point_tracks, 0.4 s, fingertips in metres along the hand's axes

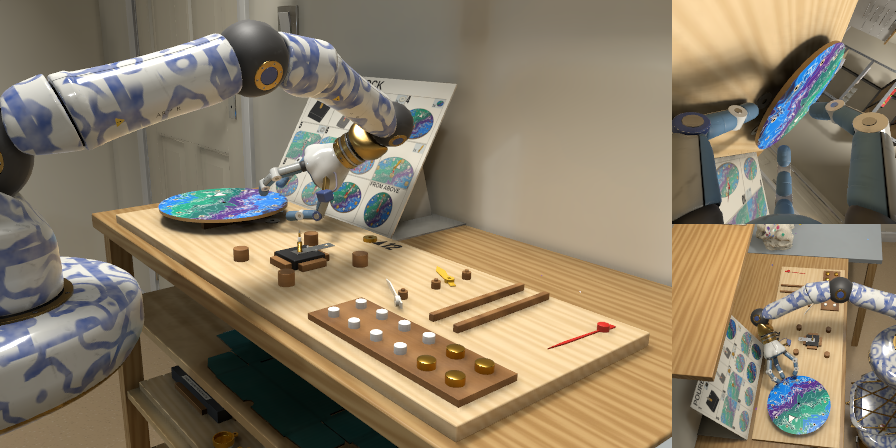R -104 -51 1215, -78 46 43, -52 -85 -4, 64, tips 0 -40 142, 35 20 143, -35 20 143. Base. Camera 355, -1 -96 -28
0: (329.2, 162.5, 1.163)
1: (290.3, 214.9, 1.217)
2: (266.0, 175.5, 1.213)
3 thumb: (0.000, -0.040, 0.142)
4 index: (0.035, 0.020, 0.143)
5 middle: (-0.035, 0.020, 0.143)
base: (0.000, 0.000, 0.000)

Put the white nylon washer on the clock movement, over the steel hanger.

0: (328.1, 163.7, 1.165)
1: (288.5, 215.4, 1.218)
2: (264.7, 175.3, 1.215)
3 thumb: (0.000, -0.041, 0.143)
